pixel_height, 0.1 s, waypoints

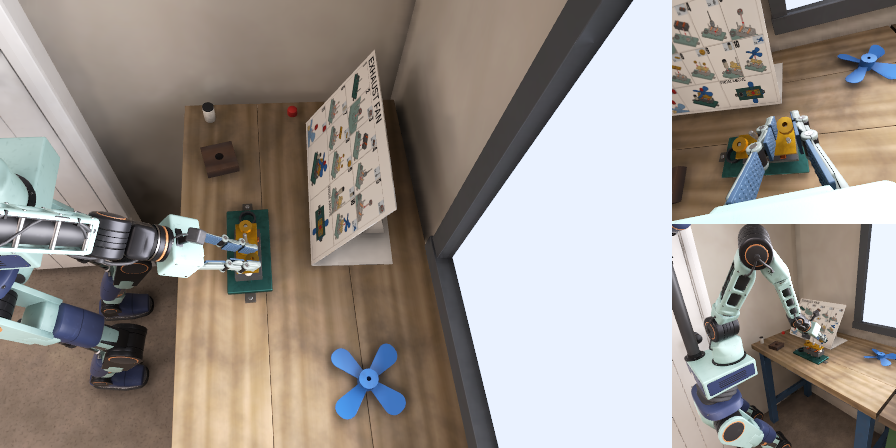R -104 915 410, 74 65 19, 24 1 -97, 25. Base. Camera 1058, 7 88 47, 100 -8 0

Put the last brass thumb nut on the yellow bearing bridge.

R244257137500500500487 B500500500
